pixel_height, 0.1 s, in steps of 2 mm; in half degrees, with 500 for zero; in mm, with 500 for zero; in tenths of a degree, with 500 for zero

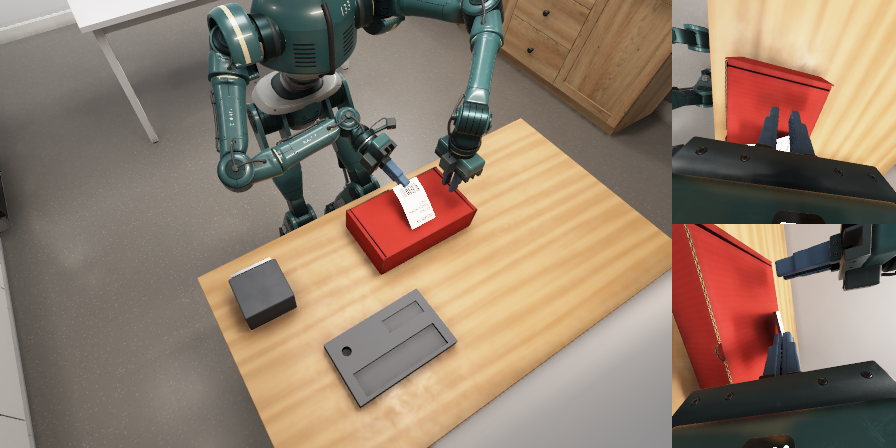R 160 787 646, 67 35 -66, 24 -94 -25, 0. L 277 792 645, 0 100 0, 52 0 -86, 16. Base. Camera 1730, -1 83 55, 100 1 0

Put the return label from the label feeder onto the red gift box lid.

R402185462500500500501 L449182469
